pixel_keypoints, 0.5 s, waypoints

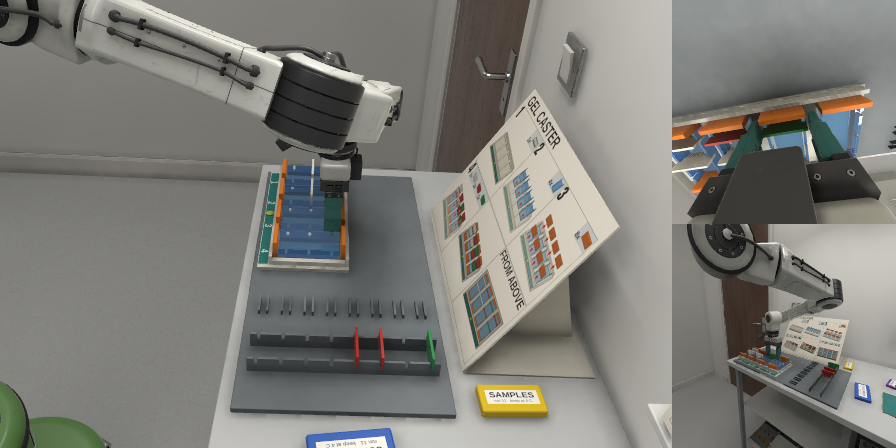R -7 -19 1184, -5 83 56, 1 56 -83, 66. Base. Camera 707, 5 -82 -57

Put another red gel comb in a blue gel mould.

R502370459497444465497486458 B500500500
